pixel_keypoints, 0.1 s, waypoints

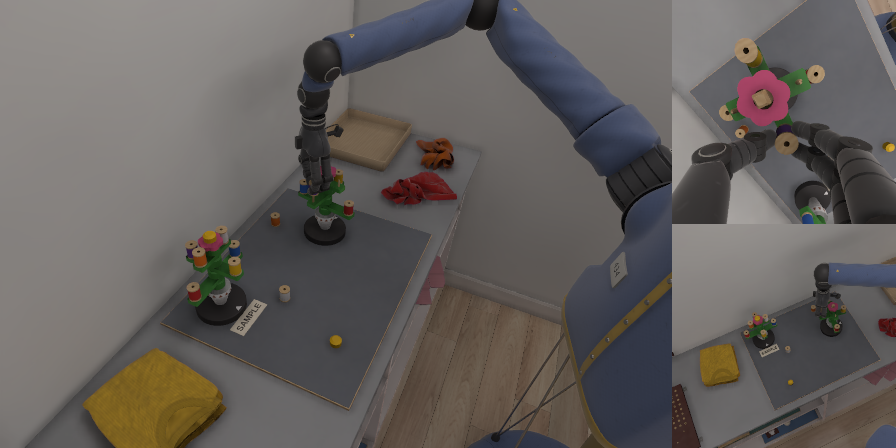R -62 -111 1305, -3 77 64, 46 58 -67, 16, tips 0 -20 176, 15 19 178, -15 19 177. Base. Camera 987, 4 -76 -65

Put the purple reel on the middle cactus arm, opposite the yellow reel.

R476381502475436497478441505t500510496i500492497m500492497 B500500500
